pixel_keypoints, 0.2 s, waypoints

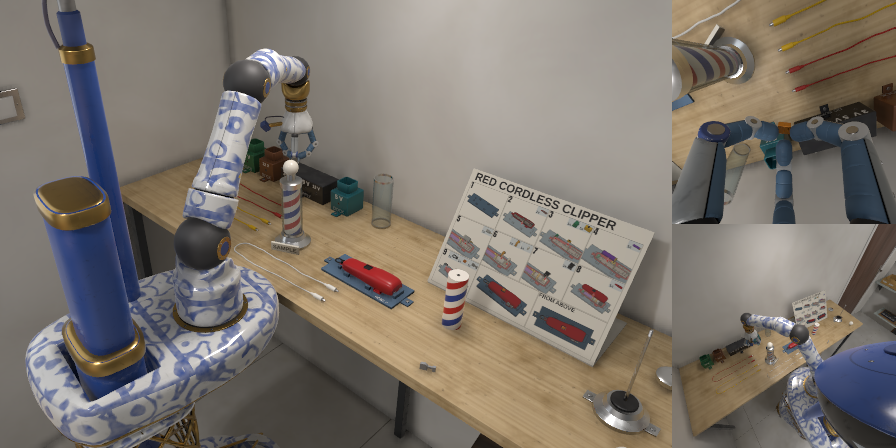R -109 -179 1629, -2 86 52, 6 -52 86, 12, tips 0 -15 133, 13 9 133, -9 5 130. Base. Camera 872, 1 -86 -52

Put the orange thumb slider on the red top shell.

R479351479479415483478411477t500503498i497496498m500499500 B500500500
